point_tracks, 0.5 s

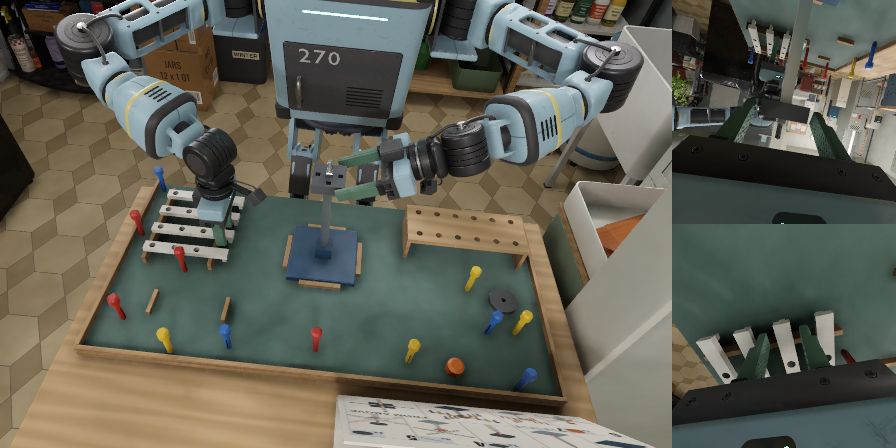R -234 15 955, -7 66 75, -8 74 -66, 40. L 15 -80 802, -93 19 31, -7 74 -66, 72. Base. Camera 1630, 7 -66 -75
0: (215.7, 188.9, 0.866)
1: (226.4, 219.4, 0.975)
2: (219.4, 241.2, 0.935)
10: (411.0, 161.4, 0.765)
11: (341.9, 195.6, 0.771)
12: (345.0, 159.9, 0.832)
base: (0.000, 0.000, 0.000)

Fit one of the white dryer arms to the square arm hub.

0: (215.9, 190.1, 0.868)
1: (224.8, 225.9, 0.967)
2: (221.4, 236.5, 0.948)
10: (411.1, 161.4, 0.765)
11: (342.0, 195.6, 0.771)
12: (345.0, 159.8, 0.832)
